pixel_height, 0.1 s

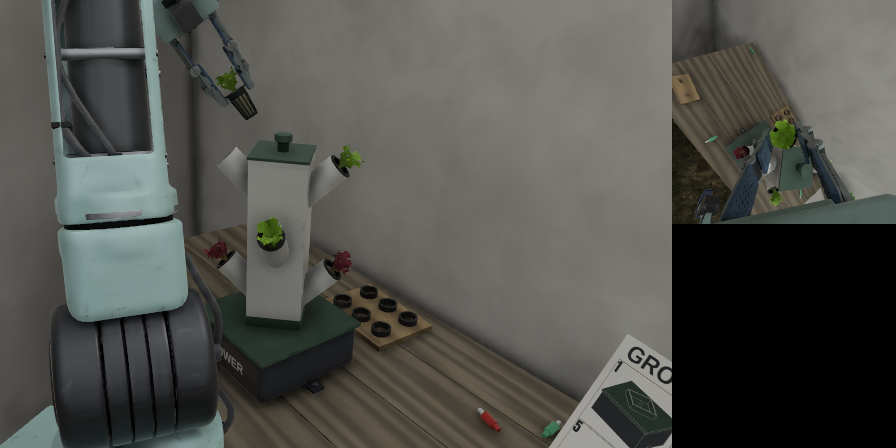R -155 191 966, 43 80 42, 77 -57 29, 38. Base. Camera 653, 3 40 92, 100 -7 0

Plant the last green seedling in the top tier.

R198094448499500492499
